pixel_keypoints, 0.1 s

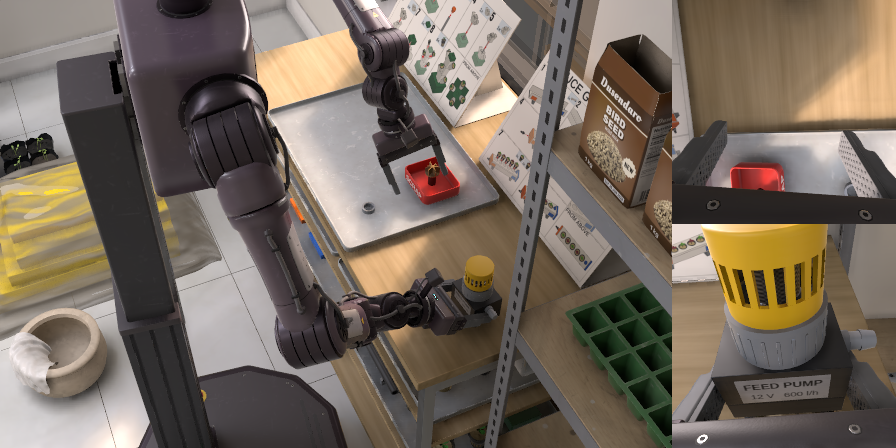R 266 149 1778, 84 -5 55, 45 64 -63, 80. L 165 -91 1816, 36 75 56, -92 38 9, 90. Base. Camera 1454, -3 -69 -73

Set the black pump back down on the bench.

R589630506625599504649645508 L562356500555444500606413500 B500500500
